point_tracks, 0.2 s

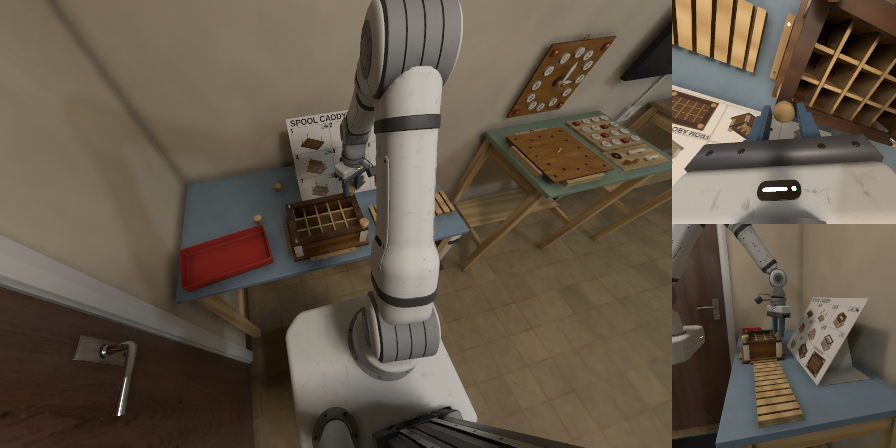R 51 -120 833, 0 57 82, -77 53 -36, 36. Base. Camera 738, 0 -56 -83
0: (351.9, 160.3, 0.735)
1: (356.0, 184.1, 0.843)
2: (343.9, 191.8, 0.823)
base: (0.000, 0.000, 0.000)

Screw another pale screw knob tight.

0: (352.0, 160.6, 0.735)
1: (353.0, 181.8, 0.850)
2: (347.0, 194.7, 0.816)
